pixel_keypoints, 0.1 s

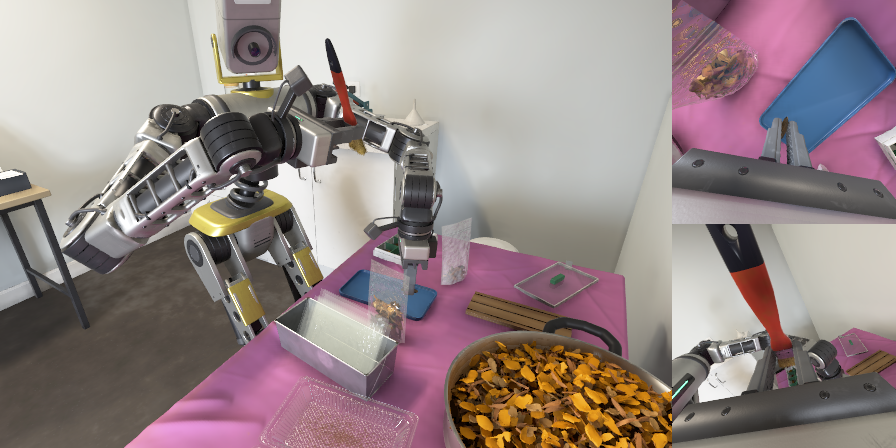R 20 -152 612, 71 -25 66, 68 50 -54, 25. L 151 130 801, -1 92 40, 7 -40 91, 9. Base. Camera 520, -4 -91 -42

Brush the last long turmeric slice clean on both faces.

R452368500504351496519362505 L578476490567555479568562486 B500500500
